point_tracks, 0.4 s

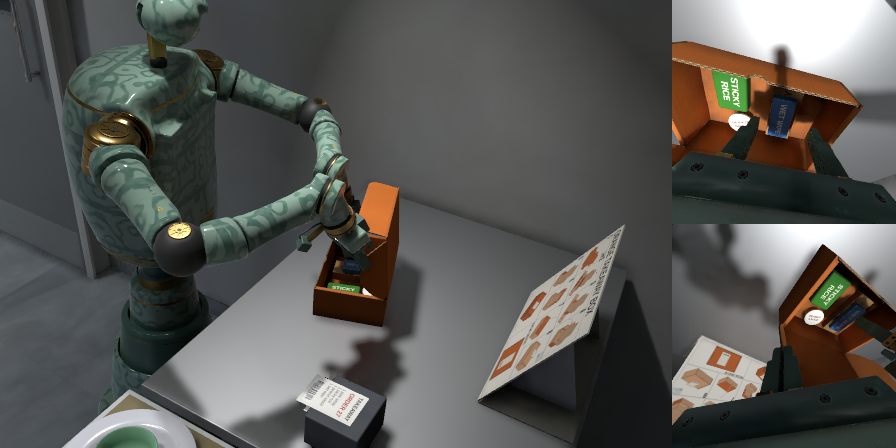R 58 83 1336, 38 65 66, -53 -44 73, 3. L 35 49 1561, 22 85 48, 18 -52 84, 66. Base. Camera 980, 6 -84 -54
0: (341.1, 225.6, 1.257)
1: (365.2, 264.7, 1.328)
2: (359.3, 259.5, 1.344)
10: (338.7, 200.8, 1.504)
11: (352.1, 233.5, 1.597)
12: (346.3, 252.5, 1.525)
base: (0.000, 0.000, 0.000)

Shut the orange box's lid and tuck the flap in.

0: (341.1, 225.6, 1.256)
1: (365.4, 264.7, 1.327)
2: (359.1, 259.2, 1.344)
10: (338.4, 178.9, 1.520)
11: (355.6, 214.7, 1.602)
12: (345.4, 230.3, 1.537)
